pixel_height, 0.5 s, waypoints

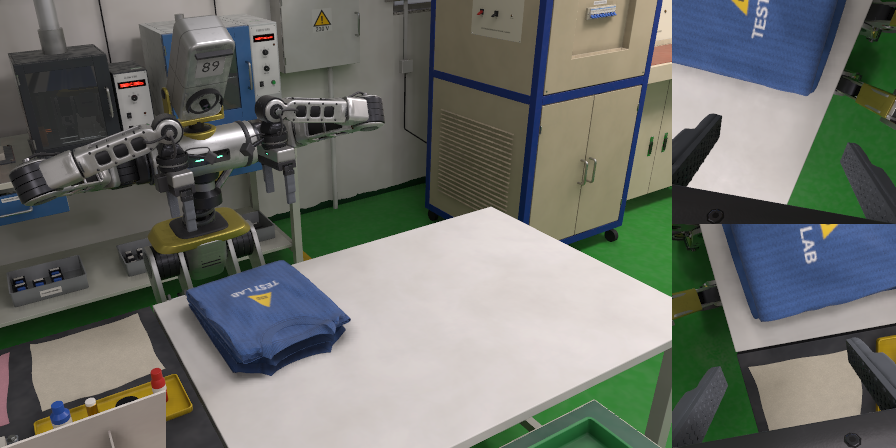R -370 592 1288, 4 100 -6, 54 -7 -84, 100. L -159 593 1425, 4 100 -6, -54 7 84, 100. Base. Camera 854, -1 43 90, 100 3 0

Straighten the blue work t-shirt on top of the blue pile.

done
